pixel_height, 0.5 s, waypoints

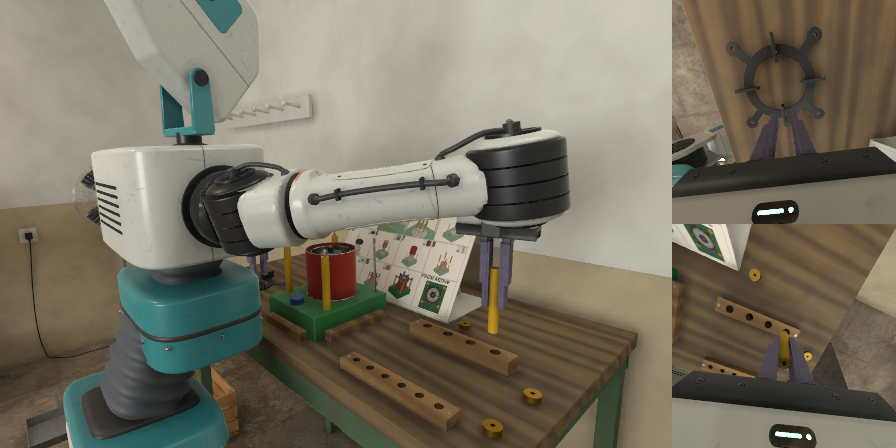R 274 270 663, 0 100 1, 81 0 -59, 16. L -238 344 1110, 0 100 0, 76 0 65, 24. Base. Camera 398, -1 18 98, 100 3 0

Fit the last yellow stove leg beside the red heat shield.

R421231226499500500484 L258271054 B500500500
